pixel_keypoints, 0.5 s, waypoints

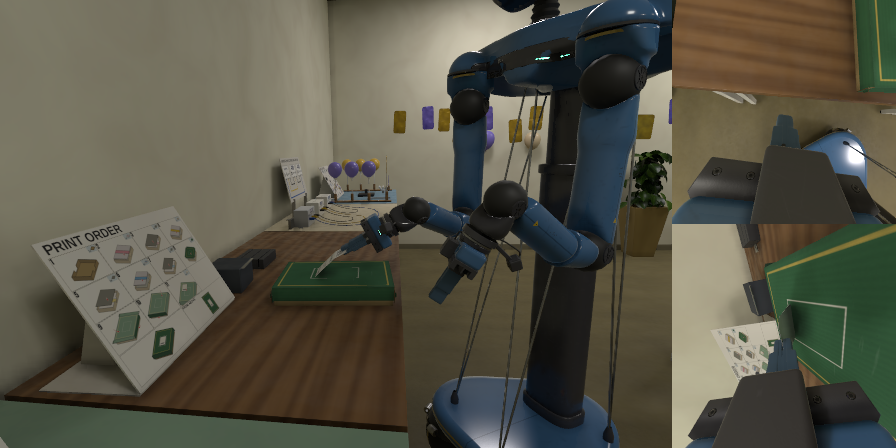R 28 71 1056, -86 48 16, 50 85 14, 0. L 204 143 749, -47 83 29, 25 -20 95, 0. Base. Camera 395, -4 -98 -19

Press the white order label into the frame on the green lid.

R547512502509539502511544501 L574522595548583605545587610 B500500500
